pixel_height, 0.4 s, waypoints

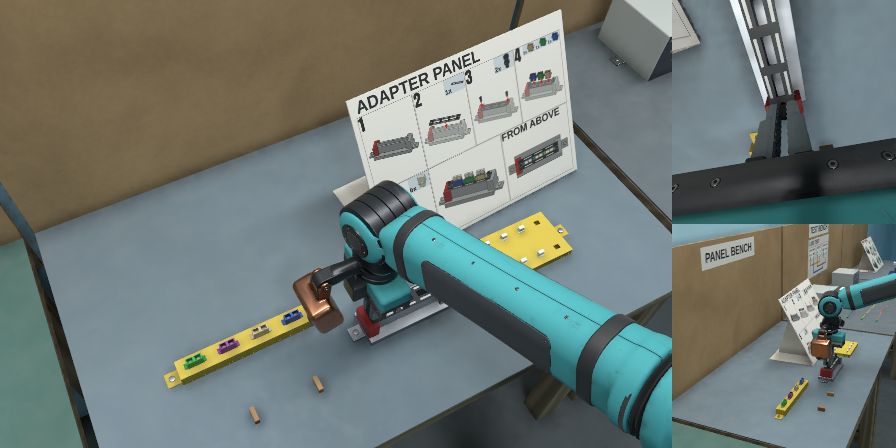R 56 896 473, 0 100 0, 46 0 -89, 9. Camera 965, 0 82 57, 100 0 0

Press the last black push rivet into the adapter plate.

R372308062500500500491
